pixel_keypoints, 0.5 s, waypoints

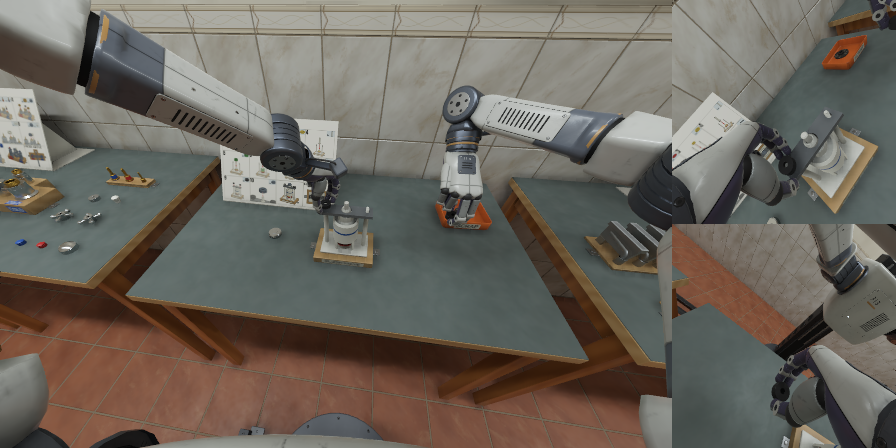R 271 -21 517, 1 71 70, -11 70 -71, 22, tips 14 27 125, 24 63 125, 6 64 125, -10 43 56, -22 42 51. L -28 -53 569, 0 71 70, -49 61 -62, 34, tips 15 -22 125, 24 -71 125, 6 -72 125, -10 -40 66, -21 -39 59. Base. Head 3 45. Camera 541, 0 -71 -70

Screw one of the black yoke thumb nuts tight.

R638416500614479490617490511t500508498i499496499m500495498r500500500l500500500 L486403501490476503486459499t500500500i500500500m500500500r500500500l501500500 B500500500 E499500
